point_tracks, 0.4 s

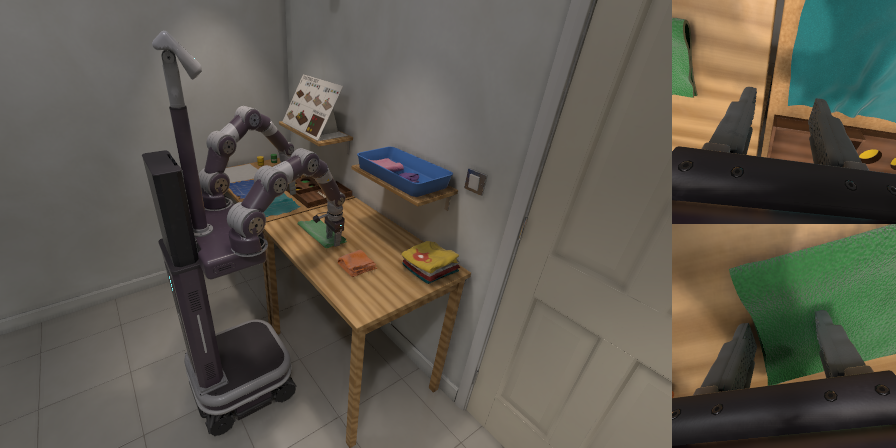R -13 72 1731, -6 83 56, -52 -50 69, 59. L -236 -174 1917, 3 85 52, -54 -43 73, 52. Base. Camera 951, 2 -86 -50
0: (333.7, 217.0, 1.664)
1: (336.6, 243.2, 1.704)
2: (327.9, 234.2, 1.758)
10: (286.9, 167.5, 1.855)
11: (286.0, 186.7, 1.943)
12: (292.4, 191.8, 1.891)
base: (0.000, 0.000, 0.000)

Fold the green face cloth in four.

0: (333.6, 218.2, 1.668)
1: (336.4, 244.1, 1.709)
2: (327.9, 235.4, 1.761)
10: (286.9, 167.5, 1.855)
11: (286.1, 186.7, 1.943)
12: (292.4, 191.8, 1.891)
